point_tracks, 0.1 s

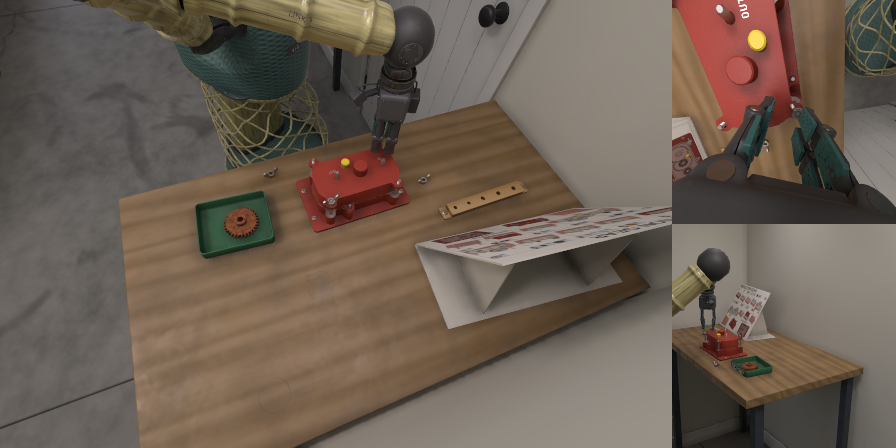R 106 -191 721, -3 46 89, 12 -88 46, 34. Base. Camera 672, 4 -46 -88
0: (392.6, 93.8, 0.615)
1: (381.8, 146.9, 0.709)
2: (383.0, 128.5, 0.734)
base: (0.000, 0.000, 0.000)

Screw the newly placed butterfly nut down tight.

0: (391.3, 90.2, 0.619)
1: (382.5, 143.6, 0.713)
2: (380.2, 125.4, 0.737)
